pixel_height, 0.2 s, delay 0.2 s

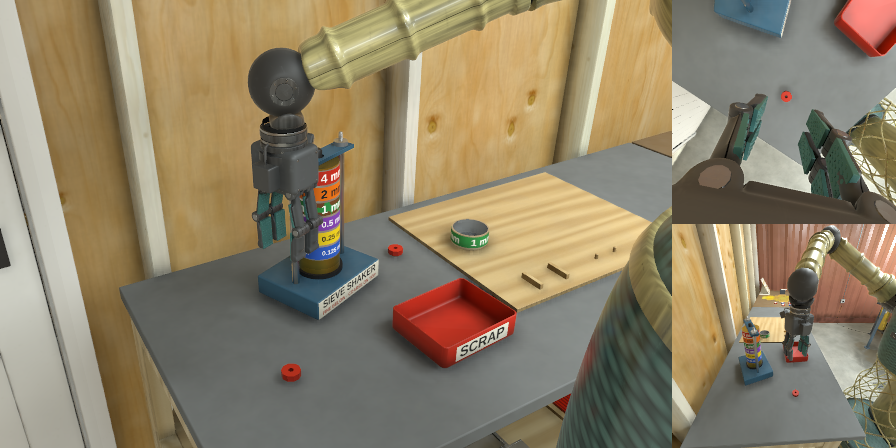R -72 472 830, 0 100 0, 79 1 -61, 50. Camera 718, 0 48 88, 100 0 0

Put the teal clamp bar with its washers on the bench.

R297166320500500500500
